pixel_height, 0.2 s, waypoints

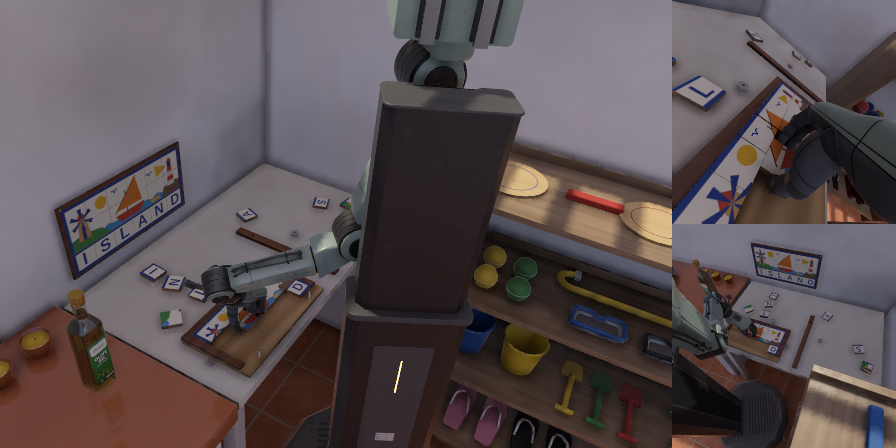R -164 1114 1060, 1 100 0, 47 -1 88, 55, tips 19 19 148, 31 92 150, 8 93 150, -14 52 67. Base. Camera 1145, 5 59 81, 100 -8 0

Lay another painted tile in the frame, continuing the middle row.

R244315037510499494505t500497500i500504500m500503500r500500500 B500500500
